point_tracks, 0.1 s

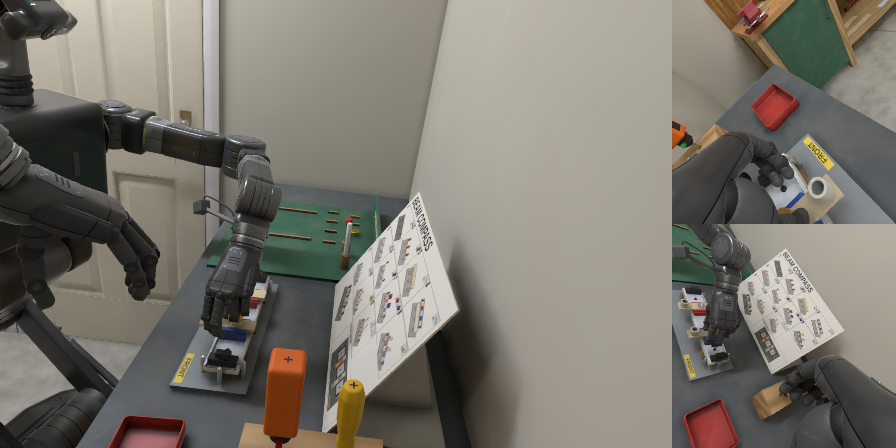R -249 64 459, -11 90 43, 84 -15 52, 64, tips 14 7 124, 21 86 126, 4 87 126, -13 87 122, -27 89 109. L -198 171 798, -11 90 43, 22 -40 89, 32, tips 20 -24 125, 24 -71 125, 6 -71 125, -10 -40 66, -22 -40 59. Base. Camera 593, 11 -90 -43
0: (73.6, 174.2, 0.408)
1: (41.3, 295.0, 0.437)
2: (134.5, 276.7, 0.481)
3: (0.014, 0.007, 0.124)
4: (0.021, 0.086, 0.126)
5: (0.004, 0.087, 0.126)
6: (-0.013, 0.087, 0.122)
7: (-0.027, 0.089, 0.109)
10: (223.4, 261.3, 0.747)
11: (229.4, 311.1, 0.821)
12: (216.3, 328.5, 0.775)
13: (0.020, -0.024, 0.125)
14: (0.024, -0.071, 0.125)
15: (0.006, -0.071, 0.125)
16: (-0.010, -0.040, 0.066)
17: (-0.022, -0.040, 0.059)
base: (0.000, 0.000, 0.000)

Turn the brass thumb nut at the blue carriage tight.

0: (74.0, 174.6, 0.407)
1: (41.8, 295.3, 0.437)
2: (134.7, 277.1, 0.481)
3: (0.015, 0.007, 0.124)
5: (0.004, 0.087, 0.125)
6: (-0.013, 0.087, 0.121)
10: (233.5, 263.0, 0.746)
11: (239.5, 311.6, 0.824)
12: (225.2, 331.6, 0.771)
13: (0.014, -0.017, 0.125)
14: (0.024, -0.070, 0.125)
